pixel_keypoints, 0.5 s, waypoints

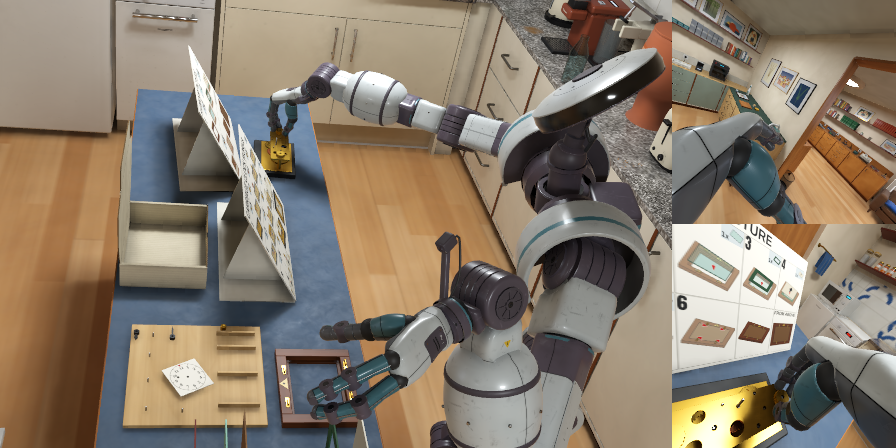R -175 -305 2624, -19 78 60, -74 -51 43, 19, tips 21 37 154, 34 76 156, 9 76 155. L -12 186 1095, -95 22 20, 7 -48 87, 119, tips 21 14 152, 30 -130 154, 6 -130 154. Base. Camera 1396, 15 -80 -58

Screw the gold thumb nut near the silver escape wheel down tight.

R450306500447357502442353499t504534488i497485494m499487493 L578681501494661500486760500 B500500500
